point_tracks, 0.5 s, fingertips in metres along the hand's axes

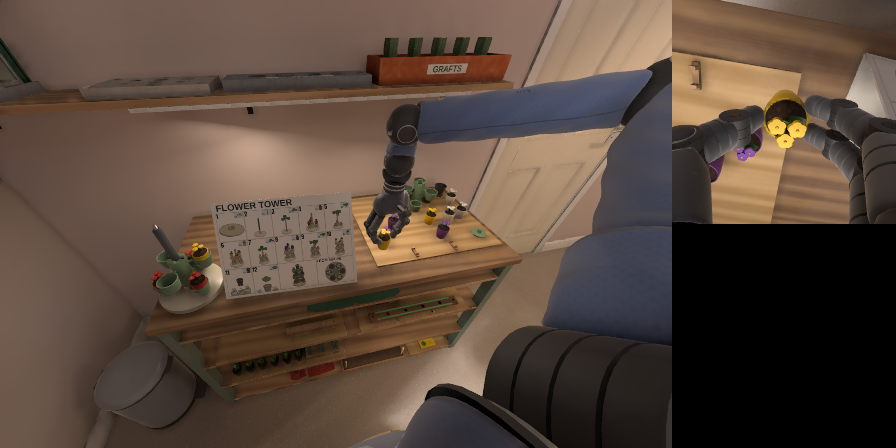R 164 38 771, 0 77 64, -95 20 -24, 36, tips 0 -30 176, 15 28 178, -15 29 178. Base. Head -25 39. Camera 647, 0 -77 -63
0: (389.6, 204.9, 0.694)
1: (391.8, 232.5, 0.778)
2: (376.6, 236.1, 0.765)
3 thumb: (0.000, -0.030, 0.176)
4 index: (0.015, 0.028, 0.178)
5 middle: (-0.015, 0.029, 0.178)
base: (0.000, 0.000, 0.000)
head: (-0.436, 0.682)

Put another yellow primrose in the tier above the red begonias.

0: (373.0, 200.5, 0.617)
1: (375.1, 232.7, 0.698)
2: (362.6, 235.7, 0.687)
3 thumb: (0.000, -0.021, 0.174)
4 index: (0.015, 0.023, 0.176)
5 middle: (-0.015, 0.022, 0.176)
head: (-0.434, 0.682)
